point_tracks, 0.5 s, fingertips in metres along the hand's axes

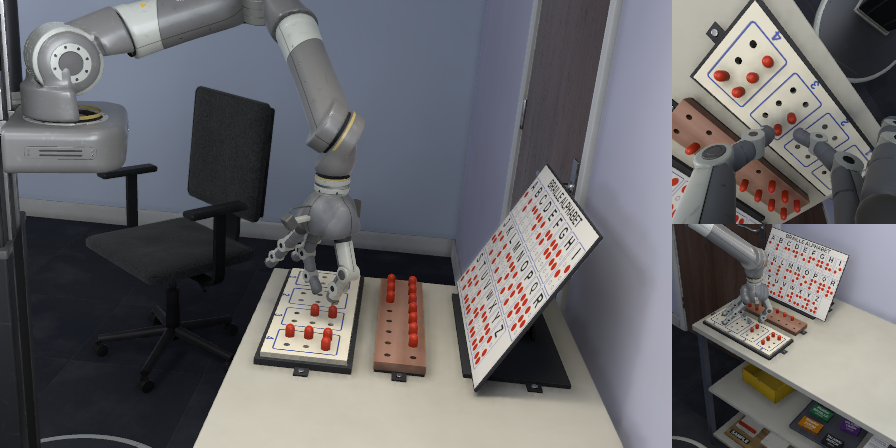R -20 110 1304, -7 94 32, -64 -29 71, 24, tips 0 -25 176, 30 123 158, 0 23 178, -30 124 158. Camera 1426, 7 -94 -32
0: (328.4, 221.2, 1.266)
1: (331.7, 289.9, 1.289)
2: (316.0, 281.1, 1.320)
3 thumb: (0.000, -0.025, 0.176)
4 index: (0.030, 0.123, 0.158)
5 middle: (0.000, 0.023, 0.178)
6 ring: (-0.030, 0.124, 0.158)

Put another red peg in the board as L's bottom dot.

0: (381.7, 229.2, 1.241)
1: (384.0, 299.0, 1.264)
2: (366.8, 289.9, 1.296)
4 index: (0.030, 0.125, 0.156)
6 ring: (-0.030, 0.125, 0.157)
